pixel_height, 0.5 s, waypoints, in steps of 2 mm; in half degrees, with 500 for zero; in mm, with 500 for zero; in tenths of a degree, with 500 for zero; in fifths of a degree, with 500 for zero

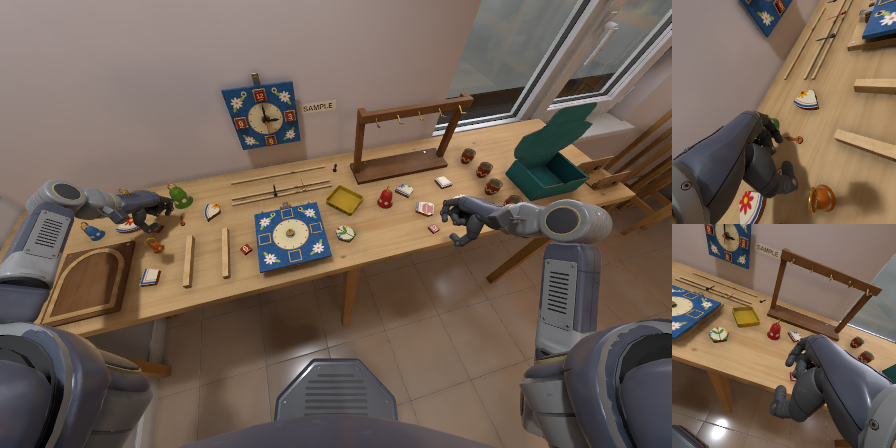R 266 498 330, -34 94 -1, -18 -6 98, 19, tips 17 23 107, 17 71 107, 6 43 74, -9 40 66, -21 39 59. L -507 593 424, 1 100 -1, -37 0 -93, 18, tips 17 -24 106, 17 -70 108, 6 -43 74, -10 -40 66, -21 -39 60. Base. Head 0 55. Camera 1488, 0 82 57, 100 0 0

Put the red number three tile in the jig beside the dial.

R445229495500500500501t500500500i499501500m500500499r500500500l500500500 L152223436500492501499t500500500i499501500m500500500r500500500l500500500 B500501500
